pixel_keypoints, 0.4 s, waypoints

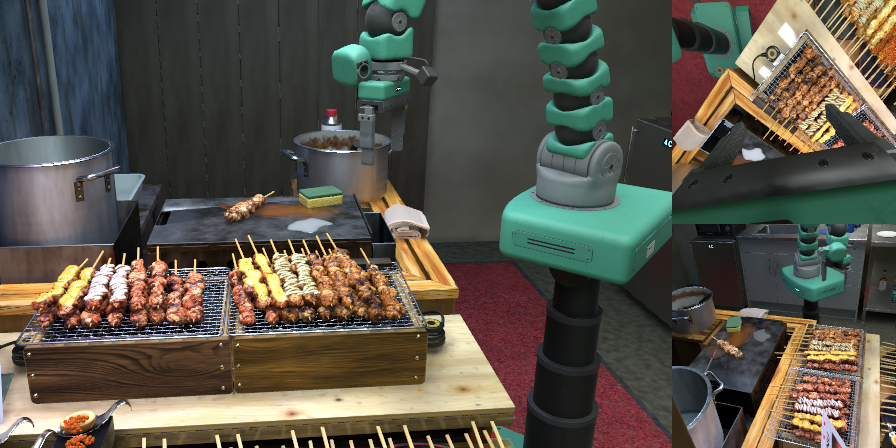R 81 -127 1159, 0 94 33, -47 29 -83, 110. Camera 639, 1 -94 -34

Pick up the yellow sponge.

R526299619529380615518404617
